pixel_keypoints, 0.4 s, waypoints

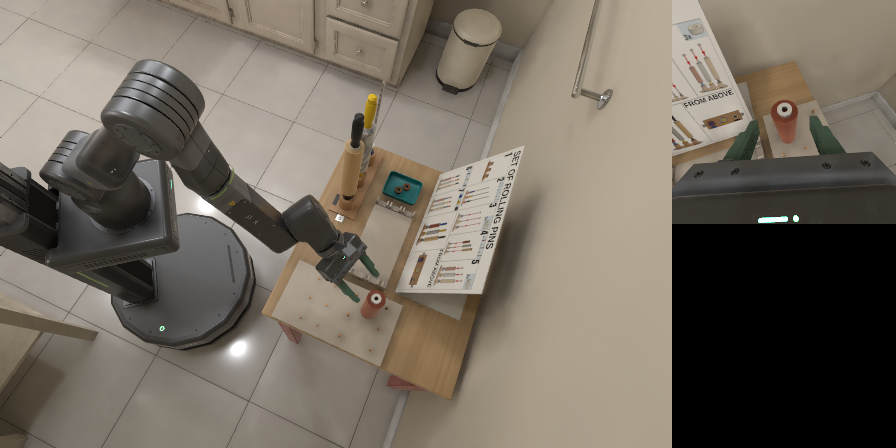R 65 141 909, 56 69 46, -62 72 -33, 66. Base. Camera 1092, 4 -38 -92

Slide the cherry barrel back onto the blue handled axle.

R506567585 B500500500
